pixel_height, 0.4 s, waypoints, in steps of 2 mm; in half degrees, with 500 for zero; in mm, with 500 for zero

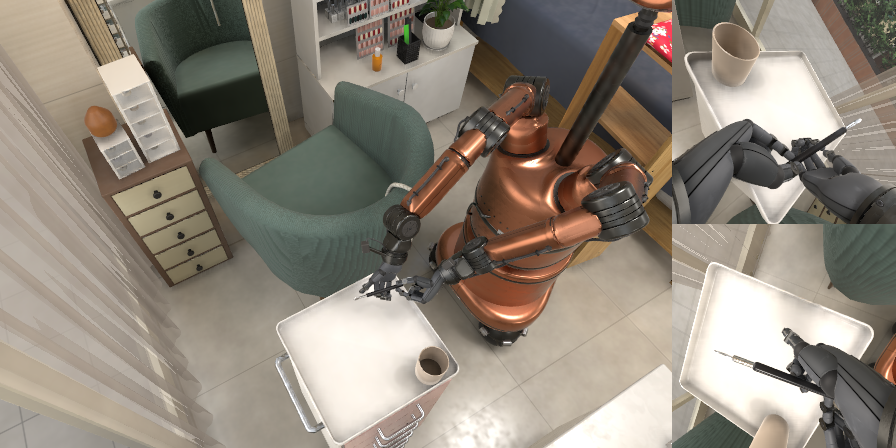R 86 1099 471, -7 33 -94, -20 92 34, 0, tips 54 80 67, 19 45 67, 4 46 70, -11 49 77. L 136 1099 518, -94 21 28, 6 -68 73, 0, tips 14 -29 104, 14 -47 105, 6 -38 53, -8 -37 47. Camera 1971, -2 84 54, 100 3 0

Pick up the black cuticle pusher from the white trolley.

R381305436500499499500t499500500i500498495m501497493r500499499 L399286436500500500499t500493498i501507497m500500499r500500500
